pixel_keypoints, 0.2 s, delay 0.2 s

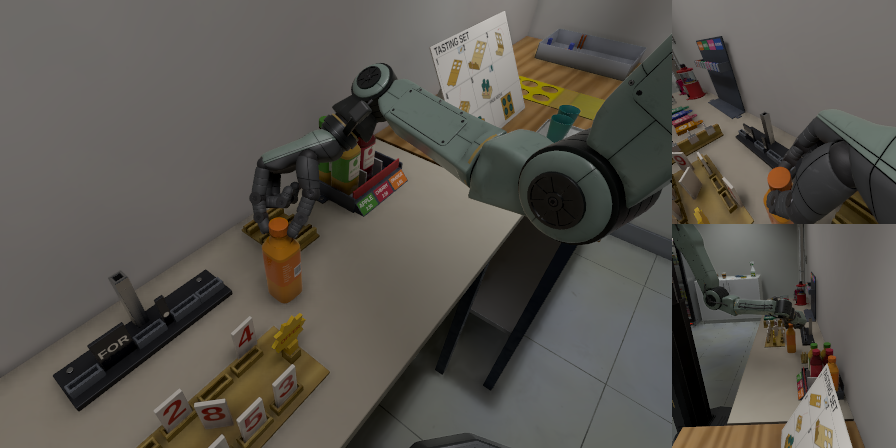R -91 1 650, -16 99 2, -98 -16 15, 13, tips 19 33 148, 21 76 150, 8 53 86, -13 49 76. Base. Camera 606, 2 -74 -68

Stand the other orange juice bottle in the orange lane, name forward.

R464361476451476480439471480t503523493i504478493m500500494r500501495 B500500500
